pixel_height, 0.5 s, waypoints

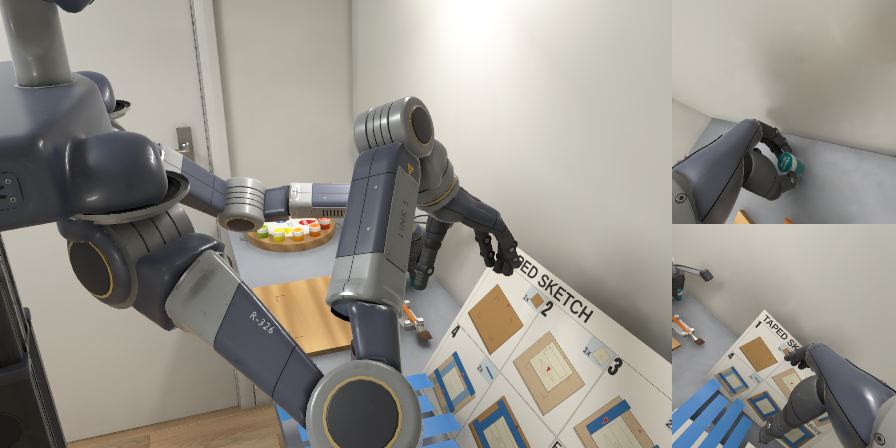R 154 370 655, 0 100 0, 90 0 43, 96, tips 15 -12 123, 21 106 124, 4 106 125, -13 107 122, -28 104 102. L 168 626 1120, 0 100 0, -46 0 -89, 24, tips 15 -27 124, 23 -67 125, 6 -66 125, -10 -40 65, -21 -39 59. Base. Camera 673, -1 41 91, 100 2 0

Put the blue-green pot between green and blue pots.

R457270304500500500500 L384239096500480500484t501487497i500506499m499508497r500500494l501500496 B500500500
